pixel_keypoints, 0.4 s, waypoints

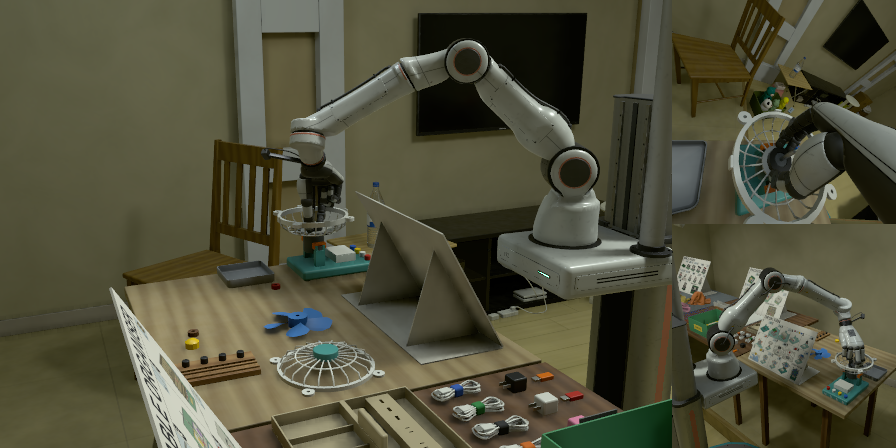R -64 -6 1918, -1 96 27, 20 -26 94, 42, tips 22 34 177, 34 97 178, 8 98 178, -14 60 79, -31 59 72. Base. Camera 631, -1 -97 -26

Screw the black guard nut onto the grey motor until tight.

R475431500470498507482492493t501514497i499492498m500493497r500500500l501499501 B500500500
